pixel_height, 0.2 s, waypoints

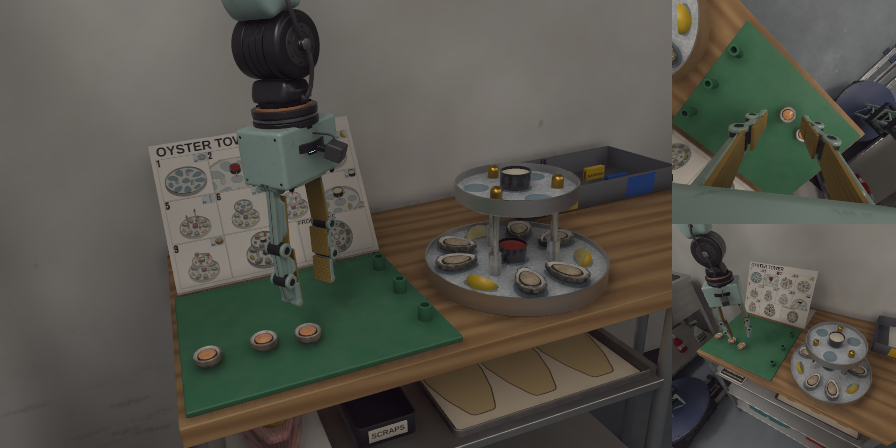R -78 388 739, 1 100 0, -59 1 -80, 66. Base. Camera 505, -3 38 92, 100 9 0

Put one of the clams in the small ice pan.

R302297086500496501500 B500500500
